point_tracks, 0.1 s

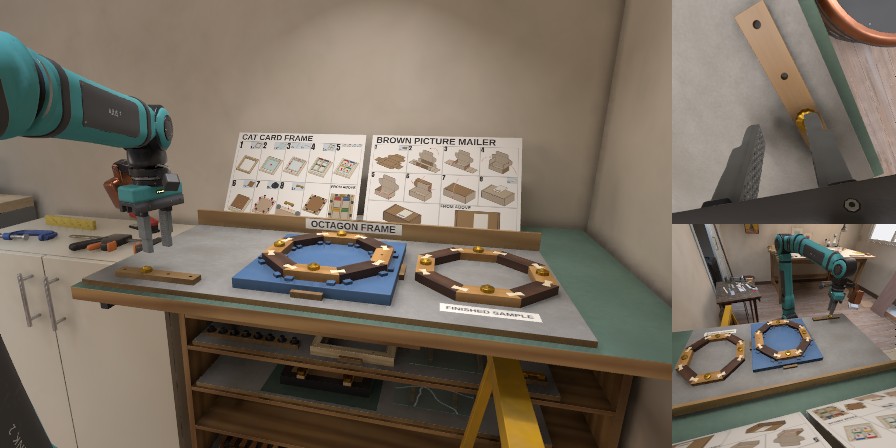R -355 38 833, 0 96 26, -49 23 -84, 34. Base. Camera 338, 1 -96 -26
0: (149.8, 182.4, 0.801)
1: (167.8, 238.7, 0.856)
2: (144.9, 245.9, 0.810)
base: (0.000, 0.000, 0.000)

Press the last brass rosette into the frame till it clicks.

0: (137.0, 189.8, 0.796)
1: (155.3, 246.0, 0.850)
2: (131.5, 253.6, 0.805)
